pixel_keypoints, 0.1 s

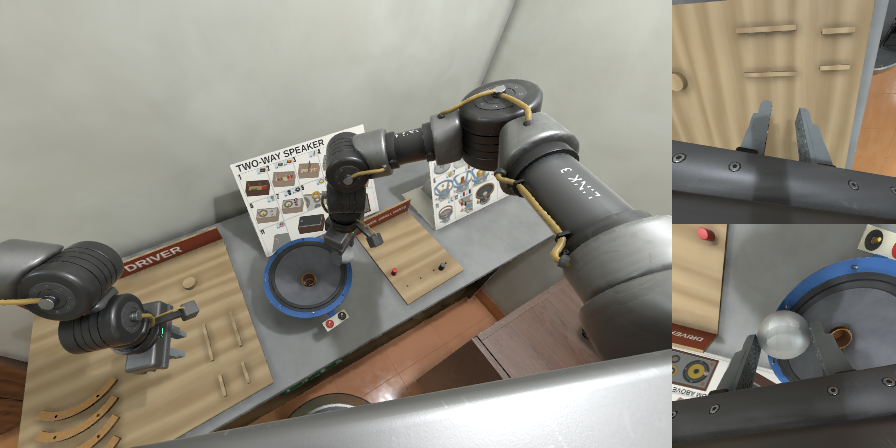R 20 70 712, 0 61 79, -50 69 -53, 55. L -326 250 576, 2 52 85, 22 83 -51, 27. Base. Camera 762, 0 -61 -79

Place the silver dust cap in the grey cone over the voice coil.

R484506490493534489479563495 L274695466315727467317690469 B500500500
